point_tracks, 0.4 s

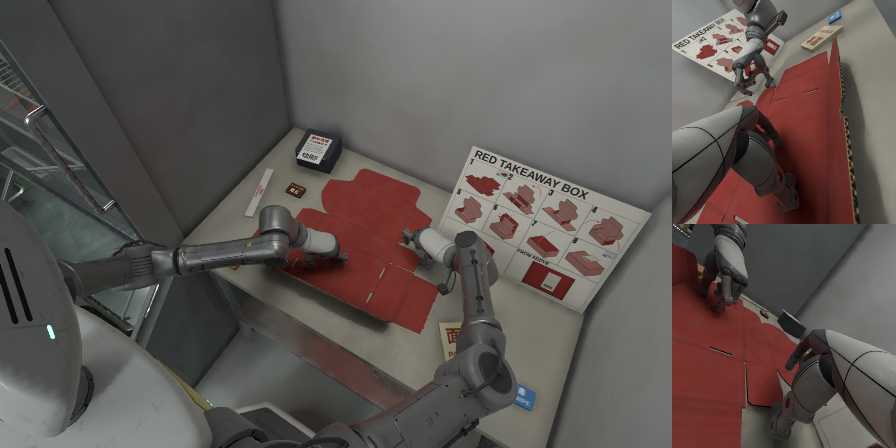R 215 78 1169, -22 26 94, -56 -82 10, 34, tips 14 14 124, 17 82 123, 7 47 81, -11 43 71. L -29 118 1165, 4 57 82, -99 11 -3, 29, tips 15 -19 122, 16 -81 124, 7 -47 80, -11 -44 71. Base. Camera 1827, -2 -57 -82
0: (430.0, 241.2, 1.056)
1: (417.2, 258.6, 1.166)
2: (406.0, 242.7, 1.171)
3: (0.014, 0.014, 0.124)
4: (0.017, 0.082, 0.123)
5: (0.007, 0.047, 0.081)
6: (-0.011, 0.043, 0.071)
10: (321.8, 242.2, 1.067)
11: (316.2, 266.1, 1.165)
12: (333.4, 264.1, 1.166)
13: (0.015, -0.019, 0.122)
14: (0.016, -0.081, 0.124)
15: (0.007, -0.047, 0.080)
16: (-0.011, -0.044, 0.071)
base: (0.000, 0.000, 0.000)

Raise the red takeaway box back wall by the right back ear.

0: (428.6, 237.3, 1.038)
1: (409.4, 248.5, 1.151)
2: (402.2, 237.8, 1.150)
3: (0.017, 0.033, 0.120)
6: (-0.011, 0.043, 0.072)
10: (321.3, 245.6, 1.080)
11: (319.0, 268.8, 1.178)
12: (330.7, 267.3, 1.178)
13: (0.016, -0.025, 0.126)
14: (0.017, -0.082, 0.124)
15: (0.006, -0.047, 0.080)
16: (-0.011, -0.044, 0.072)
